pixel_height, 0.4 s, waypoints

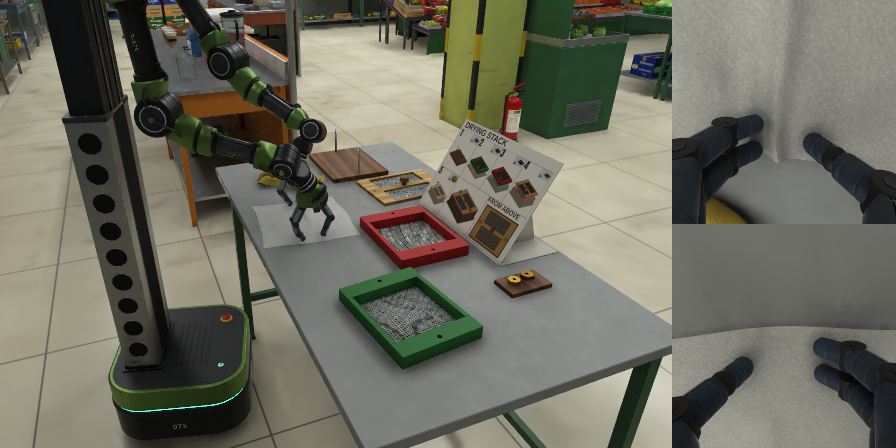R -77 727 1341, -2 100 -1, -95 -2 -31, 47, tips 0 -33 146, 12 31 146, -12 31 146. L -136 729 1564, 3 100 1, -95 4 -31, 31, tips 0 24 145, 12 -24 146, -12 -24 146. Base. Camera 746, -1 46 89, 100 1 0

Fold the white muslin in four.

R311232016500500501492t500506499i500497500m500497500 L296200014500500500503t500503501i500499500m500498500 B500500500
